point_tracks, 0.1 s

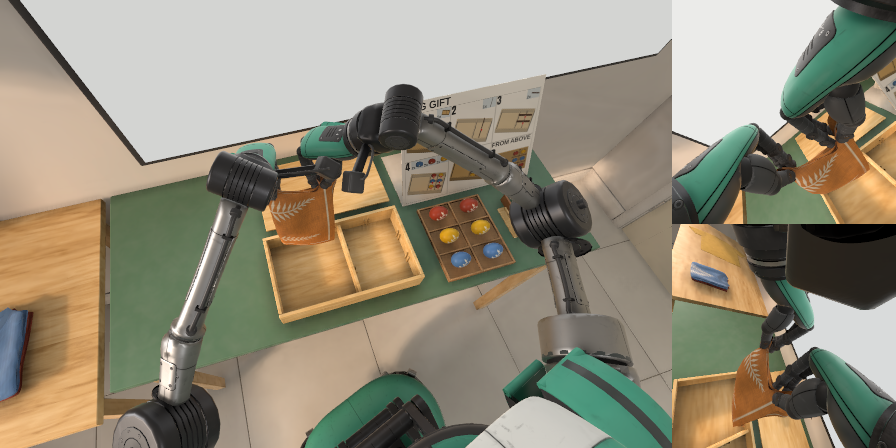R -29 -79 627, -5 44 89, -90 -41 15, 0, tips 17 38 125, 25 52 126, 6 48 126, -10 43 56, -22 42 51. L -114 -63 619, -2 42 91, 19 89 -41, 0, tips 15 -36 126, 24 -48 125, 8 -49 127, -10 -43 56, -22 -42 51. Base. Camera 909, 1 -46 -89
0: (320.2, 134.3, 0.520)
1: (324.1, 181.2, 0.626)
2: (314.2, 176.9, 0.629)
3: (0.017, 0.038, 0.125)
4: (0.025, 0.052, 0.126)
5: (0.006, 0.048, 0.126)
6: (-0.010, 0.043, 0.056)
7: (-0.022, 0.042, 0.051)
10: (258.1, 145.9, 0.510)
11: (271.2, 192.5, 0.615)
12: (269.9, 182.9, 0.623)
13: (0.015, -0.036, 0.126)
14: (0.024, -0.048, 0.125)
15: (0.008, -0.049, 0.127)
16: (-0.010, -0.043, 0.056)
17: (-0.022, -0.042, 0.051)
base: (0.000, 0.000, 0.000)

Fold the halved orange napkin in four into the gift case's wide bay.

0: (312.9, 133.8, 0.526)
1: (320.4, 180.7, 0.631)
2: (310.5, 176.7, 0.635)
3: (0.016, 0.052, 0.120)
4: (0.022, 0.042, 0.123)
5: (0.005, 0.040, 0.122)
6: (-0.011, 0.042, 0.056)
7: (-0.021, 0.041, 0.051)
10: (252.9, 145.3, 0.515)
11: (266.8, 193.4, 0.618)
12: (265.0, 184.1, 0.626)
13: (0.016, -0.054, 0.120)
14: (0.022, -0.041, 0.122)
15: (0.006, -0.041, 0.122)
17: (-0.021, -0.042, 0.051)
base: (0.000, 0.000, -0.001)
